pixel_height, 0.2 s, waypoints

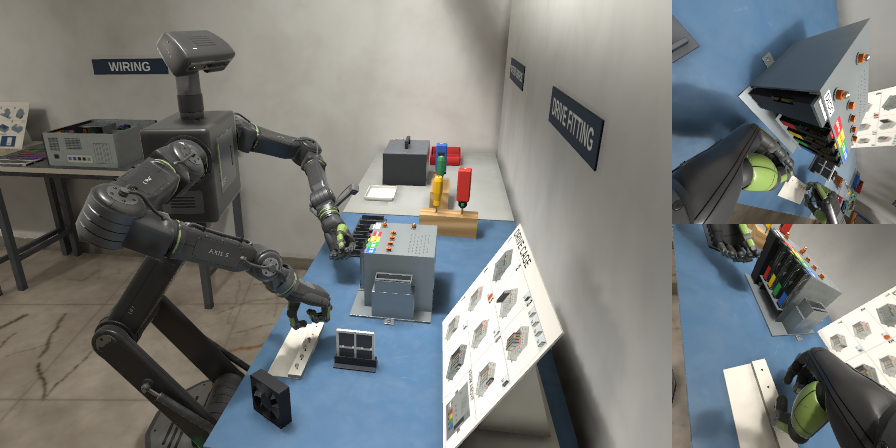R -72 633 982, 1 100 1, 88 -1 47, 8, tips 17 31 106, 18 63 108, 7 44 74, -10 40 66, -21 39 59. L 5 565 1256, -6 -4 -100, -53 -85 7, 0, tips 15 -44 124, 21 -54 126, 4 -51 125, -13 -51 121, -28 -53 109. Base. Camera 676, -1 37 93, 100 3 0

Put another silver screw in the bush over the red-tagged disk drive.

R307335033499501501499t500501500i500499500m500500499r500500500l500500500 L342247111t500497499i500503499m500501500r500500500l500500500 B500500500
